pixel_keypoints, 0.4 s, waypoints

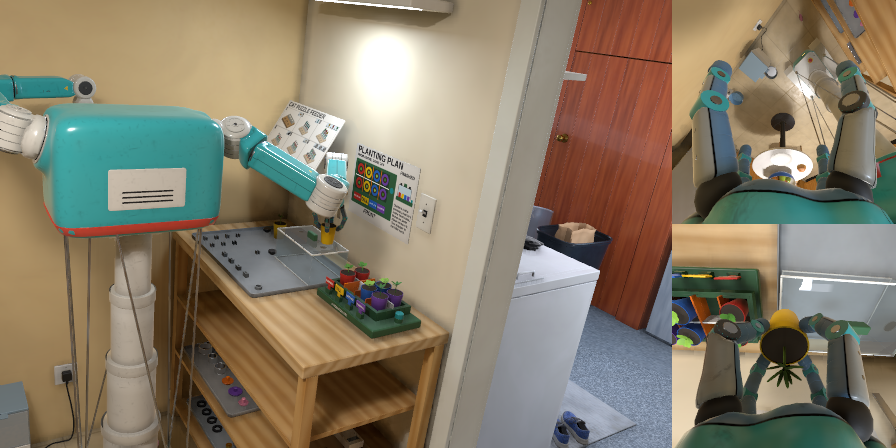R -23 8 2005, -11 94 31, 18 -29 94, 46, tips 0 -30 123, 30 0 123, 0 30 123, -29 0 123. L -800 -219 1912, -12 94 32, 84 -8 54, 126, tips 0 73 123, 73 0 123, 0 -73 123, -73 0 123. Base. Camera 872, 12 -94 -32

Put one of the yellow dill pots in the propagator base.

R534471466528528469530521463t500510497i486500496m500487496r512500496 L247339500 B500500500
